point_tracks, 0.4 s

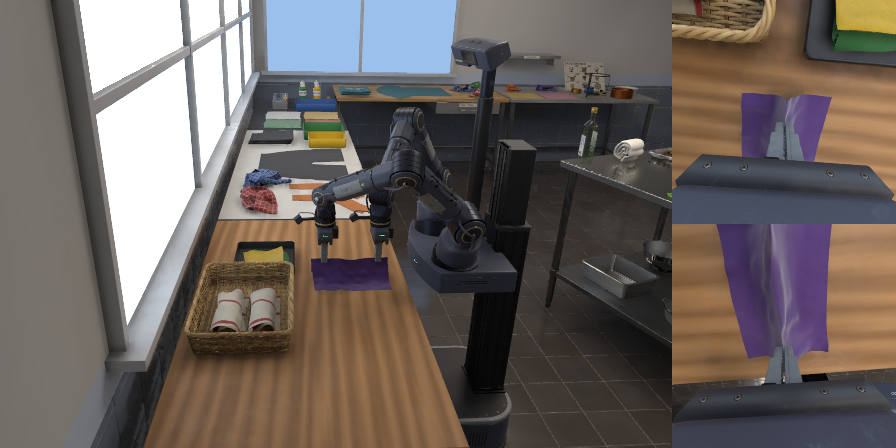R 141 113 1864, -2 92 39, -6 -39 92, 2. L -39 114 1853, -2 92 39, -6 -39 92, 2. Base. Camera 905, 2 -92 -39
0: (378.8, 223.7, 1.818)
1: (377.3, 258.0, 1.854)
2: (376.4, 255.1, 1.875)
10: (323.7, 224.2, 1.806)
11: (323.1, 255.7, 1.863)
12: (323.4, 258.7, 1.843)
base: (0.000, 0.000, 0.000)

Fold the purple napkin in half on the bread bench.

0: (379.5, 213.6, 1.804)
1: (378.1, 248.6, 1.840)
2: (377.0, 245.4, 1.863)
10: (324.0, 214.1, 1.792)
11: (323.4, 246.0, 1.850)
12: (323.7, 249.2, 1.828)
